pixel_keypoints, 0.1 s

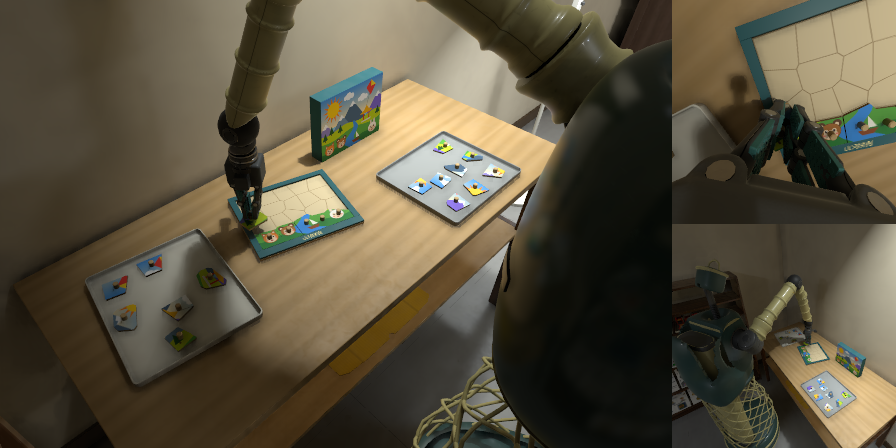R -205 -41 1175, 0 72 70, 100 6 -6, 10. Base. Camera 859, 0 -72 -69

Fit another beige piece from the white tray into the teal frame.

R417415510419471511427474508 B500500500
